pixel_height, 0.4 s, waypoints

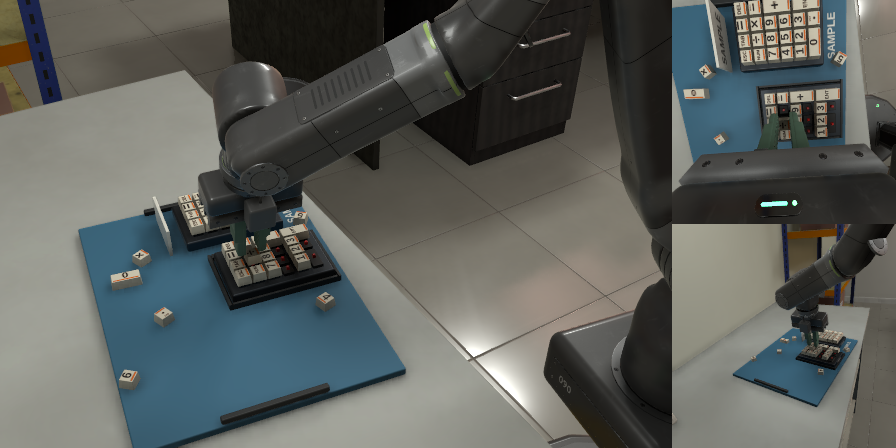R -110 617 781, -10 97 24, 92 0 38, 15. Base. Camera 685, 0 60 80, 100 1 0

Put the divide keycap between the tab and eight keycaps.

R249247059500501500515
